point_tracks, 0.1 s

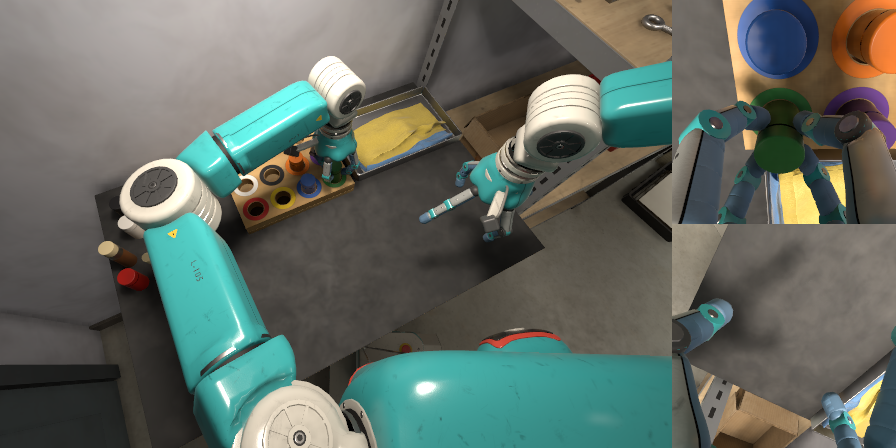R 235 -27 537, -4 40 92, -28 -88 37, 92, tips 0 -53 123, 96 0 108, 0 52 123, -96 0 109. L -5 -123 681, -3 40 92, -95 -31 11, 27, tips 0 18 123, 22 0 123, 0 -22 123, -18 0 123. Base. Camera 642, 4 -40 -91
0: (512.6, 167.6, 0.427)
1: (488.7, 236.8, 0.516)
2: (459.3, 179.7, 0.558)
3: (0.000, -0.053, 0.123)
4: (0.096, 0.000, 0.108)
5: (0.000, 0.052, 0.123)
6: (-0.096, 0.000, 0.109)
10: (334.0, 128.5, 0.571)
11: (322.5, 163.0, 0.683)
12: (343.0, 169.3, 0.678)
13: (0.000, 0.018, 0.123)
14: (0.022, 0.000, 0.123)
15: (0.000, -0.022, 0.123)
16: (-0.018, 0.000, 0.123)
base: (0.000, 0.000, 0.000)

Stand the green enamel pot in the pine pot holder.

0: (512.6, 167.6, 0.427)
1: (488.8, 237.0, 0.516)
2: (459.3, 179.6, 0.558)
4: (0.096, 0.000, 0.109)
5: (0.000, 0.053, 0.123)
6: (-0.097, 0.000, 0.108)
10: (334.1, 130.7, 0.576)
11: (325.8, 165.5, 0.687)
12: (339.6, 169.8, 0.684)
13: (0.000, 0.011, 0.120)
14: (0.010, -0.003, 0.118)
15: (-0.002, -0.011, 0.119)
16: (-0.009, -0.003, 0.120)
